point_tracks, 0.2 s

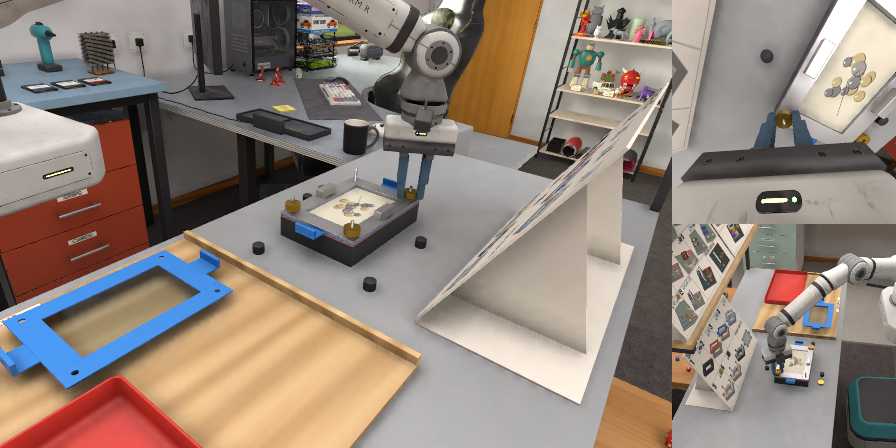R 127 -57 774, -6 88 47, -100 -9 4, 22. Base. Camera 369, 6 -88 -47
0: (420.3, 119.8, 0.717)
1: (422.2, 190.4, 0.773)
2: (397.4, 188.2, 0.775)
base: (0.000, 0.000, 0.000)

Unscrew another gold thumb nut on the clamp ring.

0: (420.5, 119.4, 0.717)
1: (418.6, 188.2, 0.779)
2: (401.1, 189.6, 0.769)
